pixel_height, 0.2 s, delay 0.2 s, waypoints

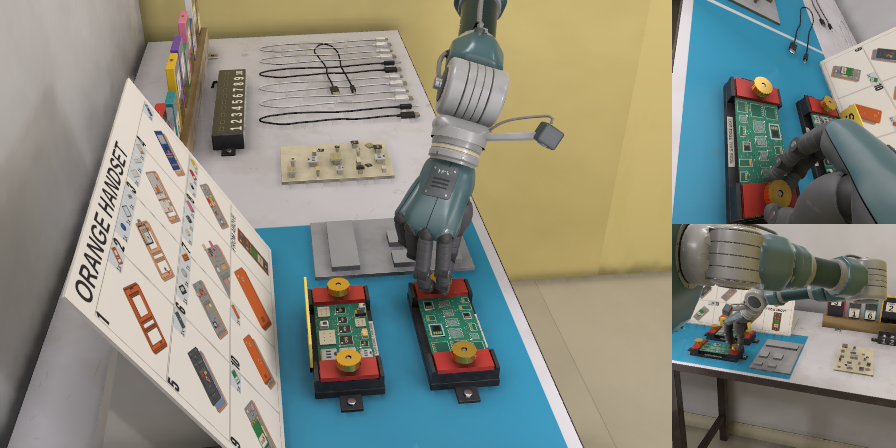R 116 571 771, 0 100 0, -47 0 -88, 16, tips 14 31 125, 24 62 125, 6 62 125, -10 42 56, -22 42 51. Base. Camera 616, -1 54 84, 100 2 0

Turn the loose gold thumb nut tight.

R440275044499592501485t505528489i498489496m500488495r500500500l501498501 B500500500
